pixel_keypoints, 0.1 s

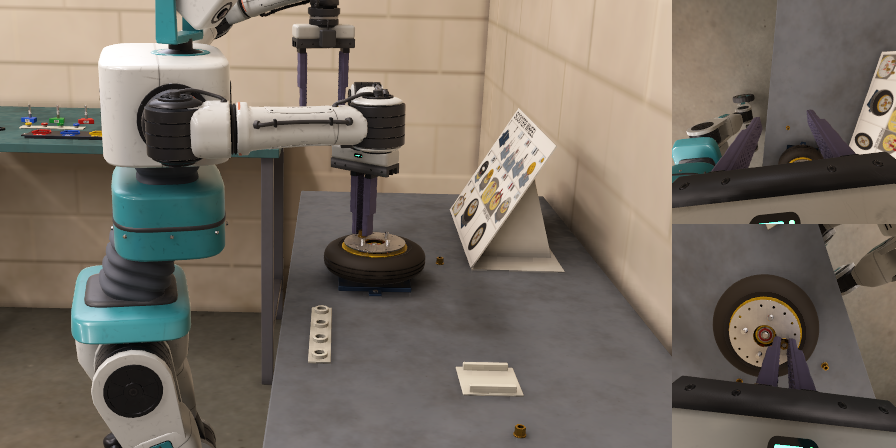R 52 8 1771, -2 95 30, -82 -19 54, 12. L -30 -270 1969, -2 95 30, 96 -6 26, 76. Base. Camera 1486, 2 -95 -30

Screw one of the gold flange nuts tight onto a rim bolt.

R527418500528508500523503500 L487234500 B500500500
